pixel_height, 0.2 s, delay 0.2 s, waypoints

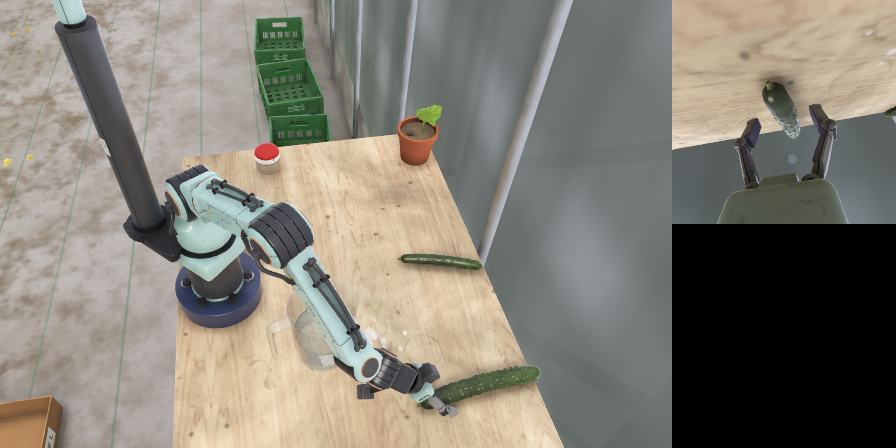R 184 884 409, 59 79 19, -31 0 95, 63. Camera 920, 0 74 67, 100 0 0

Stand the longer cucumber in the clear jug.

R445393020500501500500
